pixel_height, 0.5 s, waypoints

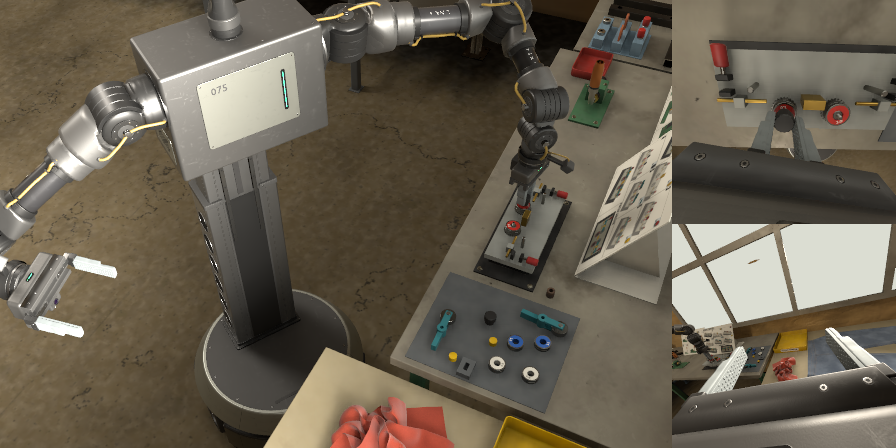R -447 972 751, 96 7 -26, -27 5 -96, 110. L 408 1341 1323, 0 100 0, -64 0 -77, 25. Camera 1435, -3 73 68, 100 5 0

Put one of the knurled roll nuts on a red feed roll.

R091299463 L525195094500640500475
